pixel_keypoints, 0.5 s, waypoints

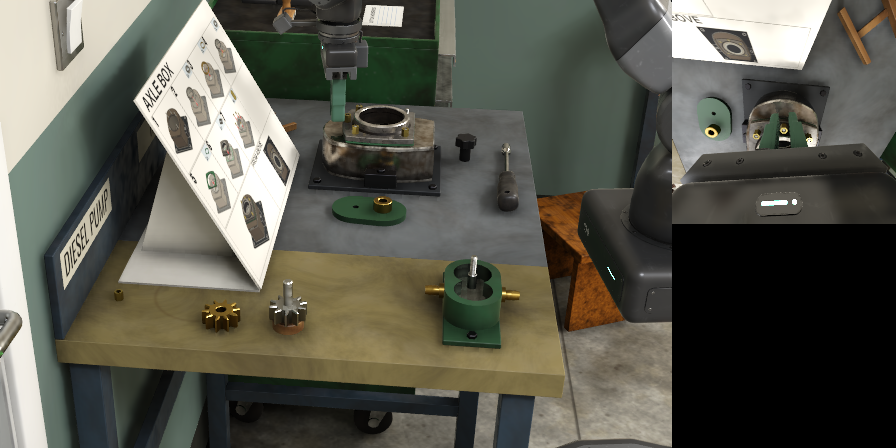R 2 -180 1693, -2 88 48, -9 -48 87, 13. Base. Camera 1608, 2 -88 -48

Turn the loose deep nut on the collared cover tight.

R510222502509334502507323502 B500500500
